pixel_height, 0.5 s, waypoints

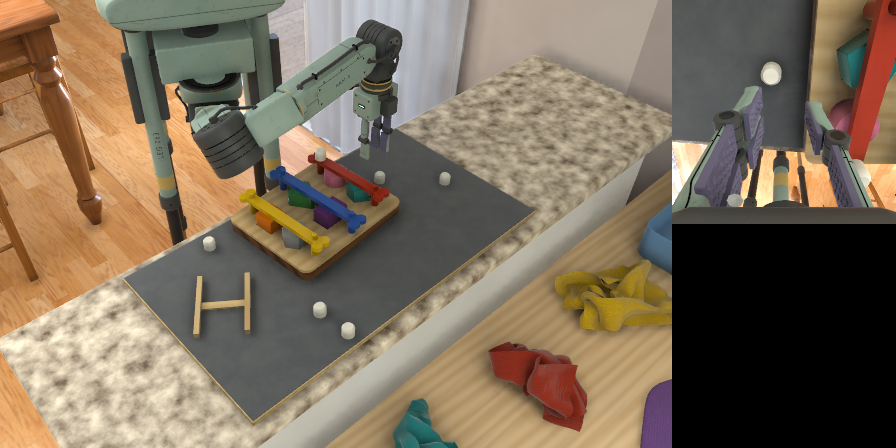R 79 844 1166, -1 100 0, -68 -1 -73, 36. Base. Camera 954, 0 68 74, 100 0 0

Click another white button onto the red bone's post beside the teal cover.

R380159073500500499500 B499500500
